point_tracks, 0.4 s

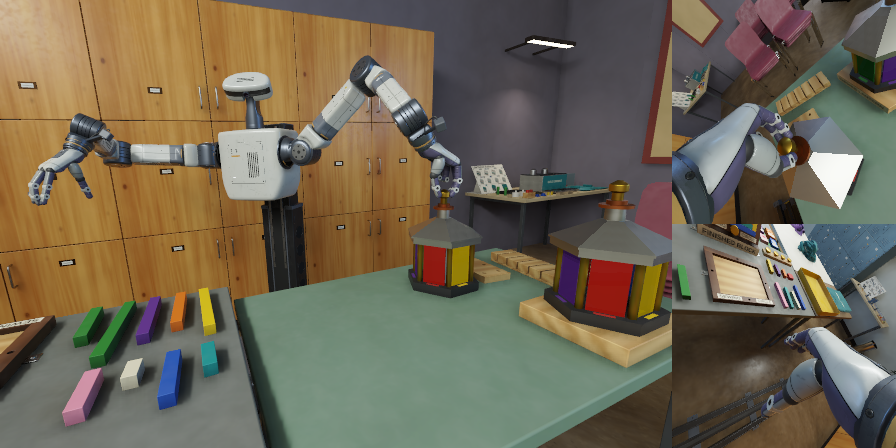R -761 -75 893, 4 98 21, -35 21 -91, 96, tips 15 -12 123, 21 106 124, 4 106 125, -13 107 122, -28 104 102. L 295 -85 856, 3 98 21, -95 10 -31, 22, tips 16 -27 124, 24 -63 125, 6 -65 125, -10 -40 63, -21 -39 57. Base. Camera 368, -4 -98 -21
0: (56.3, 153.0, 0.868)
1: (87.6, 193.9, 0.946)
2: (41.1, 199.3, 0.840)
3: (0.015, -0.012, 0.123)
4: (0.021, 0.106, 0.124)
5: (0.004, 0.106, 0.125)
6: (-0.013, 0.107, 0.122)
7: (-0.028, 0.104, 0.102)
10: (445.8, 146.2, 0.831)
11: (437.3, 192.2, 0.850)
12: (450.2, 191.2, 0.863)
13: (0.016, -0.027, 0.124)
14: (0.024, -0.063, 0.125)
15: (0.006, -0.065, 0.125)
16: (-0.010, -0.040, 0.063)
17: (-0.021, -0.039, 0.057)
base: (0.000, 0.000, 0.000)

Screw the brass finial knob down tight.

0: (56.5, 152.8, 0.868)
1: (87.7, 193.7, 0.946)
2: (41.2, 199.1, 0.840)
10: (445.1, 146.1, 0.832)
11: (438.3, 191.4, 0.865)
12: (448.5, 191.7, 0.850)
13: (0.015, -0.045, 0.119)
14: (0.023, -0.054, 0.123)
15: (0.005, -0.056, 0.122)
16: (-0.010, -0.040, 0.058)
17: (-0.021, -0.039, 0.054)
